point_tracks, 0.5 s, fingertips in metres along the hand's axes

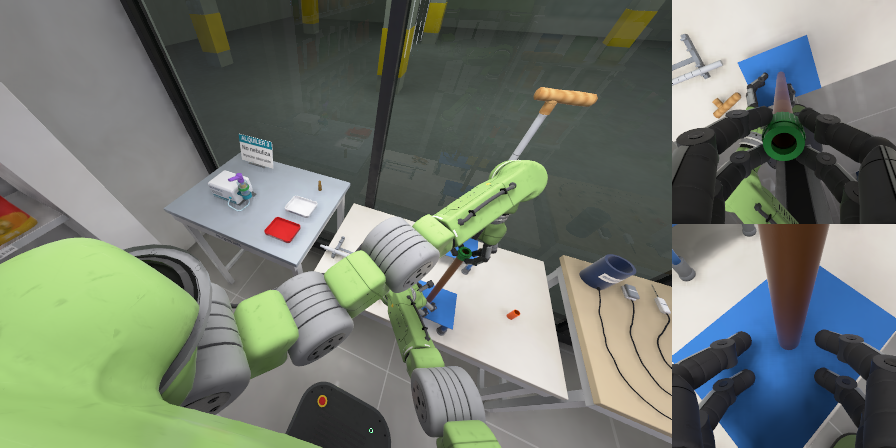R 339 289 867, 63 32 71, 34 71 -62, 51, tips 19 -34 147, 18 33 147, -18 35 147, -18 -34 147. L 369 82 640, 1 68 73, 68 53 -50, 21, tips 18 19 146, 18 -17 147, -18 -18 146, -18 18 146. Base. Camera 1663, 0 -66 -75
0: (410.3, 295.0, 0.782)
1: (417.2, 289.5, 0.889)
2: (428.0, 306.3, 0.845)
3 thumb: (0.019, -0.034, 0.147)
4 index: (0.018, 0.033, 0.147)
5 middle: (-0.018, 0.035, 0.147)
6 ring: (-0.018, -0.034, 0.147)
10: (483.9, 223.2, 0.552)
11: (471.0, 255.9, 0.630)
12: (457.2, 247.5, 0.651)
13 thumb: (0.018, 0.019, 0.146)
14 index: (0.018, -0.017, 0.147)
15 middle: (-0.018, -0.018, 0.146)
16 ring: (-0.018, 0.018, 0.146)
base: (0.000, 0.000, 0.000)

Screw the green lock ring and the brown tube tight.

0: (410.5, 297.1, 0.786)
1: (417.2, 291.5, 0.893)
2: (428.1, 308.5, 0.848)
4 index: (0.018, 0.034, 0.147)
5 middle: (-0.018, 0.034, 0.148)
6 ring: (-0.018, -0.031, 0.147)
10: (484.6, 223.6, 0.555)
11: (463.6, 256.8, 0.632)
12: (463.4, 246.9, 0.655)
13 thumb: (0.018, 0.017, 0.146)
14 index: (0.018, -0.012, 0.146)
15 middle: (-0.018, -0.012, 0.146)
16 ring: (-0.018, 0.014, 0.145)
